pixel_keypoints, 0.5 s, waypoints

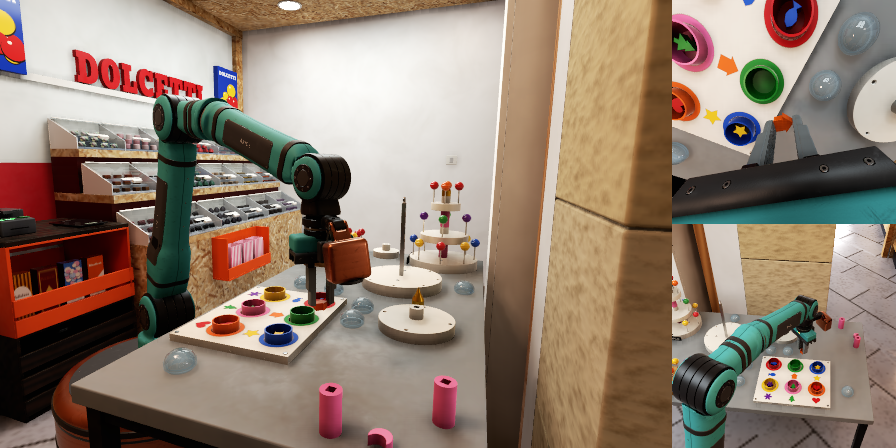R -28 138 731, -1 99 15, 94 -5 35, 25. Camera 1101, 1 -99 -15

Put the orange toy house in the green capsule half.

R467510551458598567476601532
